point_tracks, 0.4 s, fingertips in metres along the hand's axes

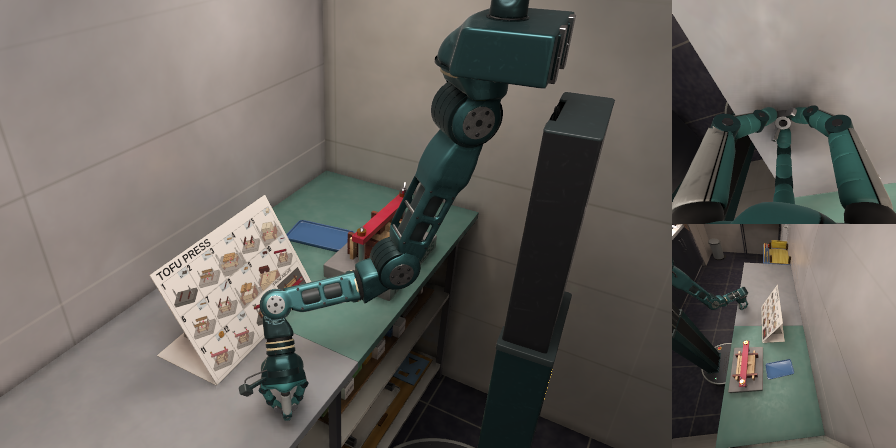R -110 401 1227, 1 85 53, -18 -51 84, 20, tips 0 -19 153, 16 9 153, -15 9 153. Base. Camera 1001, -1 -85 -53
0: (281.5, 367.0, 1.164)
1: (285.9, 413.4, 1.210)
2: (284.0, 399.2, 1.243)
3 thumb: (0.000, -0.019, 0.153)
4 index: (0.016, 0.009, 0.153)
5 middle: (-0.015, 0.009, 0.153)
base: (0.000, 0.000, 0.000)

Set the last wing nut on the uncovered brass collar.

0: (281.5, 367.1, 1.163)
1: (285.5, 410.1, 1.217)
2: (284.5, 402.6, 1.235)
3 thumb: (0.000, -0.008, 0.148)
4 index: (0.003, 0.002, 0.146)
5 middle: (-0.003, 0.002, 0.146)
